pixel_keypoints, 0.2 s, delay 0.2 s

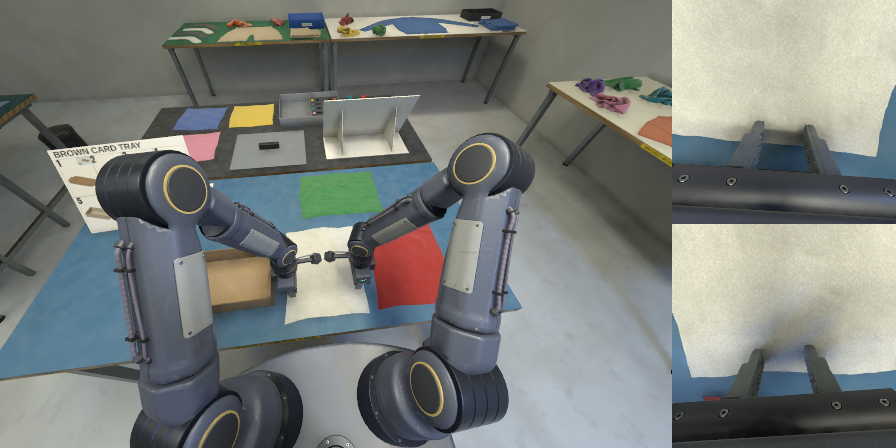R 68 176 779, 0 62 78, -13 -78 62, 44. L -139 198 762, 0 62 79, 13 78 -61, 42. Base. Camera 735, 0 -62 -78

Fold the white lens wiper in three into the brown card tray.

R523553504522592508518569500 L449566505456604509455581501
